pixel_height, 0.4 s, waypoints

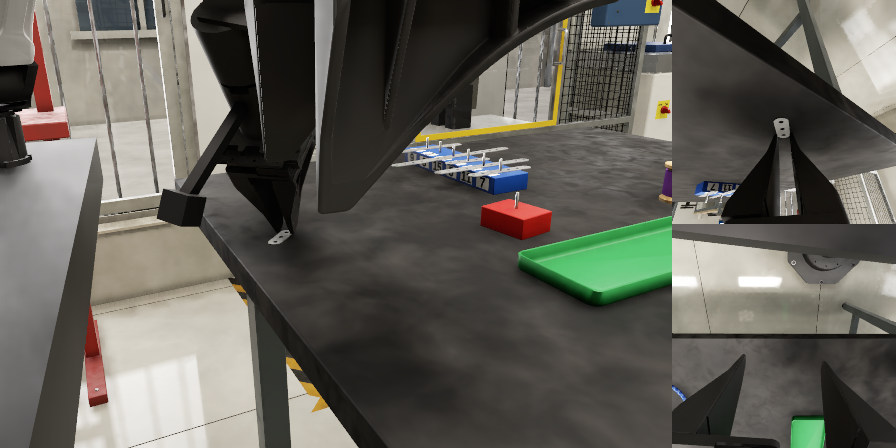R -15 50 223, -1 100 2, -35 -2 94, 75. L -53 172 493, 19 83 52, -94 0 33, 12. Camera 186, -1 34 94, 100 2 0

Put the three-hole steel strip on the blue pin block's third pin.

R301154136 L269219014496516501498
